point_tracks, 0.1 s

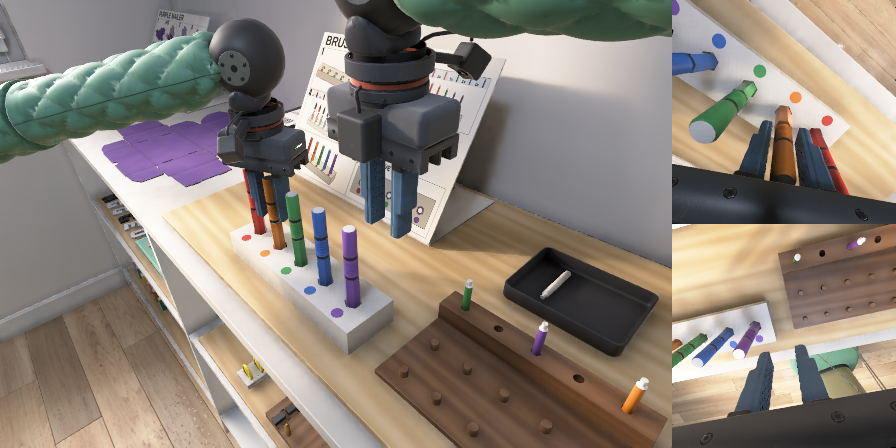R 50 -8 405, 6 82 56, 65 40 -65, 24. L -91 -22 604, 6 82 56, -90 -20 39, 26. Camera 435, -6 -82 -56
0: (388.0, 92.4, 0.337)
1: (370.6, 206.9, 0.419)
2: (403.9, 224.4, 0.390)
10: (258.9, 129.9, 0.536)
11: (259.4, 205.3, 0.613)
12: (285.6, 211.3, 0.595)

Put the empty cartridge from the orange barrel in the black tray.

0: (388.1, 92.0, 0.337)
1: (370.6, 206.6, 0.419)
2: (403.9, 224.1, 0.390)
10: (258.3, 130.2, 0.535)
11: (259.1, 205.3, 0.612)
12: (285.3, 211.4, 0.594)
